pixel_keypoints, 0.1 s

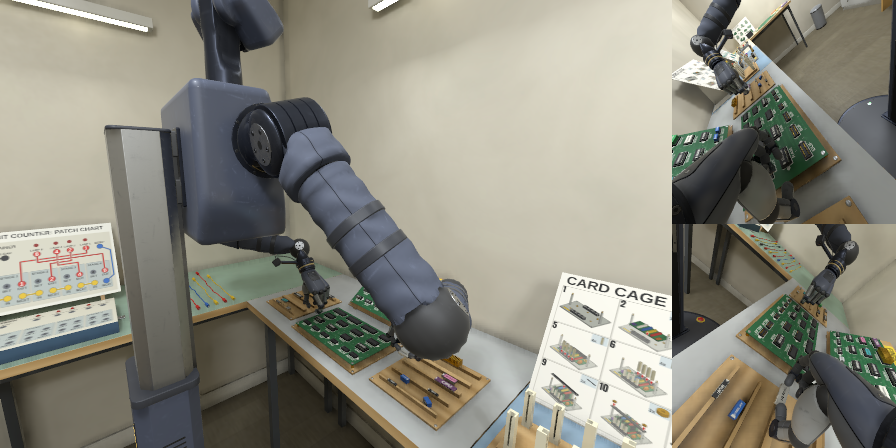R 178 338 777, 0 98 18, -63 -14 76, 15, tips 17 26 107, 17 66 108, 7 45 63, -10 43 56, -22 42 51. L -78 296 1022, 0 98 18, -61 -14 78, 20, tips 17 -23 107, 17 -72 108, 6 -43 74, -10 -40 66, -21 -39 60. Base. Camera 506, 0 -98 -18

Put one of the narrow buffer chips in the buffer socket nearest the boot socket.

R554615550556679556550675540t500505498i501492497m500500500r500500500l501499500 L465570536462616534469622536t500500500i500500500m500500500r500500500l500500500 B500500500
